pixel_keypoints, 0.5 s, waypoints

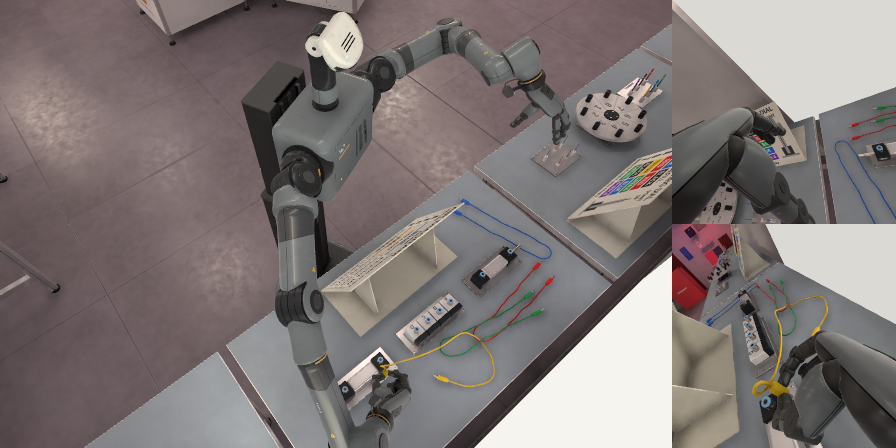R 135 397 1188, -23 -44 87, 96 6 28, 1, tips 16 31 107, 24 52 110, 6 45 64, -14 43 57. L 544 -254 1216, 4 54 84, -88 -38 28, 96, tips 17 13 122, 29 -106 123, 6 -107 125, -18 -107 121. Base. Camera 1314, -4 -54 -84

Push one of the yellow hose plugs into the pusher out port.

R561758527544702521548702519t502509497i499489492m500500500r500500499 L714308500 B500500500
